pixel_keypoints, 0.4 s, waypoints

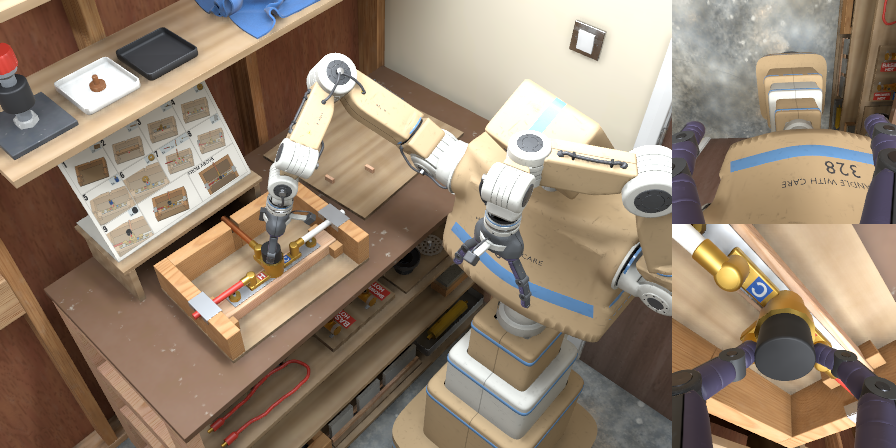R -155 60 1732, -18 66 73, -4 74 -68, 39, tips 0 -27 145, 0 29 146. L 284 101 1317, 5 67 74, -72 -49 50, 126, tips 0 75 146, 0 -74 147. Base. Camera 1446, -4 -67 -74

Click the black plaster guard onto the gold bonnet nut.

R441485498436523497434546500t500499500i500501500 L662516500623550500688613500 B500500500
